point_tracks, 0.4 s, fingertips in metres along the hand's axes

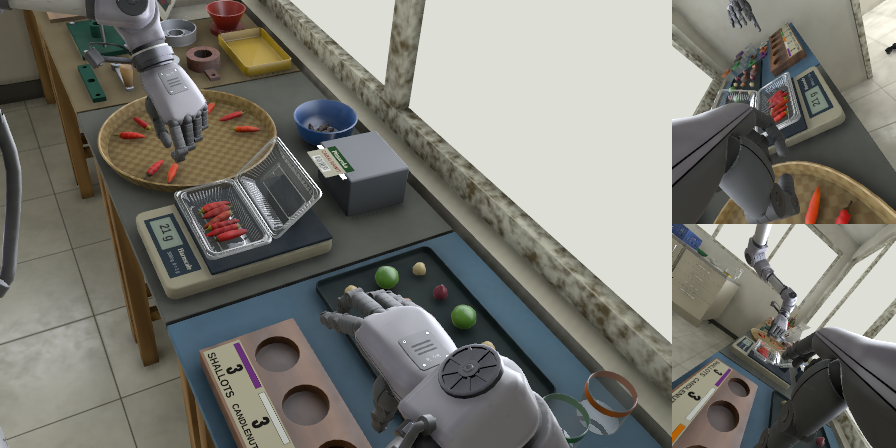R 23 147 669, -29 35 89, -37 -90 23, 96, tips 15 -12 123, 26 105 124, 5 106 125, -16 106 122, -40 102 103. L -263 -115 1062, -6 75 66, -66 -52 54, 11, tips 15 -28 108, 22 -64 110, 5 -43 74, -11 -40 66, -27 -38 59. Base. Camera 1432, 6 -76 -65
0: (401.8, 344.4, 0.562)
1: (378.9, 420.9, 0.655)
2: (336.0, 313.3, 0.682)
3 thumb: (0.015, -0.012, 0.123)
4 index: (0.026, 0.105, 0.124)
5 middle: (0.005, 0.106, 0.125)
6 ring: (-0.016, 0.106, 0.122)
7 little: (-0.040, 0.102, 0.103)
10: (165.2, 86.5, 0.983)
11: (168.4, 147.7, 1.070)
12: (178.3, 156.5, 1.054)
13 thumb: (0.015, -0.028, 0.108)
14 index: (0.022, -0.064, 0.110)
15 middle: (0.005, -0.043, 0.074)
16 ring: (-0.011, -0.040, 0.066)
17 little: (-0.027, -0.038, 0.059)
base: (0.000, 0.000, 0.000)

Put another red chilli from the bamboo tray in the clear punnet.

0: (402.3, 344.8, 0.562)
1: (379.4, 421.5, 0.655)
2: (336.4, 313.9, 0.682)
10: (130.9, 60.1, 1.058)
11: (137.6, 119.1, 1.146)
12: (144.6, 127.4, 1.128)
16 ring: (-0.011, -0.040, 0.065)
17 little: (-0.027, -0.037, 0.060)
